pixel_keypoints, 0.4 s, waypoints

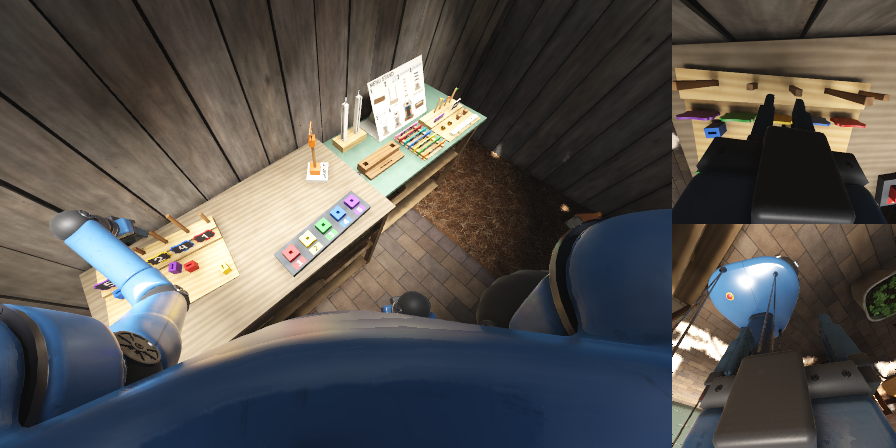R 186 306 736, 0 47 88, 99 -12 7, 94. L -685 41 772, -16 17 97, 89 -40 22, 28. Base. Camera 1648, 0 -48 -88

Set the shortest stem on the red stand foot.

R565630500 L262522532297523527283534524 B500500500
